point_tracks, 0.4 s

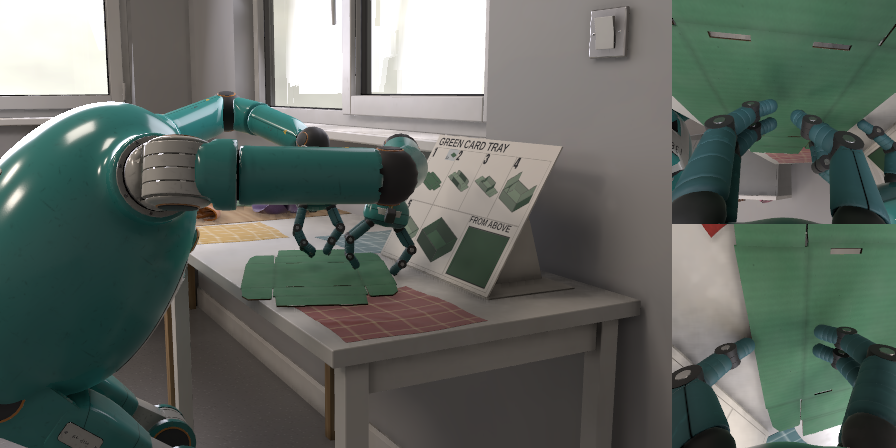R 77 86 1553, -21 97 14, -98 -20 -10, 62, tips 0 -40 138, 12 39 139, -12 39 139. L -35 49 1604, 6 95 -30, 99 -3 10, 14, tips 0 16 145, 12 -15 147, -12 -15 147. Base. Camera 365, -1 -99 -17
0: (386.6, 207.8, 1.536)
1: (393.4, 270.2, 1.557)
2: (353.4, 262.4, 1.549)
3: (0.000, -0.040, 0.138)
4: (0.012, 0.039, 0.139)
5: (-0.012, 0.039, 0.139)
10: (314.9, 192.3, 1.640)
11: (326.4, 246.7, 1.605)
12: (309.8, 247.4, 1.602)
13: (0.000, 0.016, 0.145)
14: (0.012, -0.015, 0.147)
15: (-0.012, -0.015, 0.147)
base: (0.000, 0.000, 0.000)

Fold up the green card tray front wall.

0: (382.4, 208.1, 1.536)
1: (388.9, 270.5, 1.557)
2: (349.1, 262.6, 1.548)
3: (0.000, -0.039, 0.138)
10: (315.0, 192.4, 1.640)
11: (326.5, 246.9, 1.605)
12: (309.9, 247.5, 1.602)
15: (-0.012, -0.015, 0.146)
